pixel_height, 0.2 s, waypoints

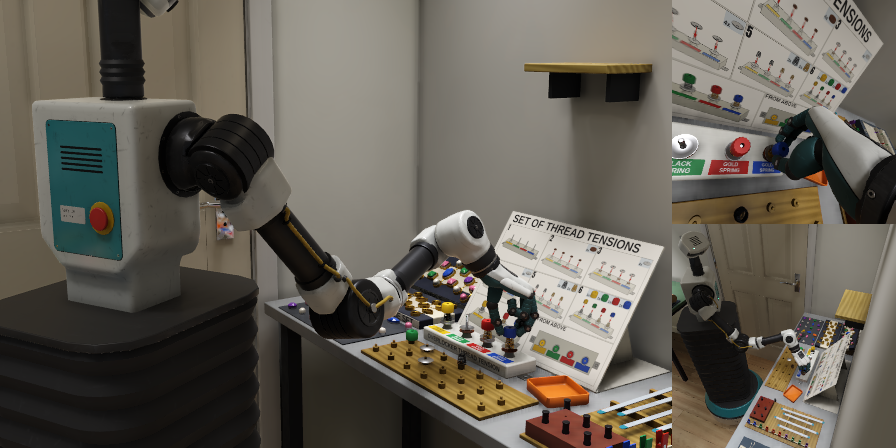R 331 532 1554, 0 100 0, 99 0 11, 19, tips 15 29 124, 24 62 125, 6 63 126, -10 40 59, -21 40 54. Base. Camera 617, 0 20 98, 100 1 0

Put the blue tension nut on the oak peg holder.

R509327085500465500486t500507498i500498500m500496498r500500500l500501499 B500500500
